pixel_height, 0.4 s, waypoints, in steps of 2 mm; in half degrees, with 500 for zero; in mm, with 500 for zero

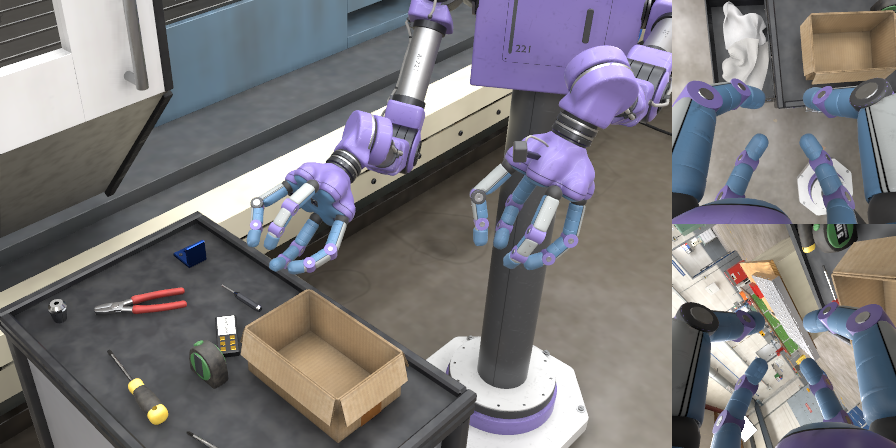R -105 829 1098, -58 39 -72, 82 25 -52, 63, tips 0 -41 179, 41 0 179, 0 41 179, -41 0 179. L 250 740 988, -43 86 -26, -90 -41 14, 62, tips 0 41 179, 41 0 179, 0 -41 179, -41 0 179. Camera 1950, 0 58 82, 100 1 0

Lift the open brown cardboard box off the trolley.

R272261544542489493499t500500500i500500500m500500500r500500500 L492269590494484516500t500500500i500500500m500500500r500500500
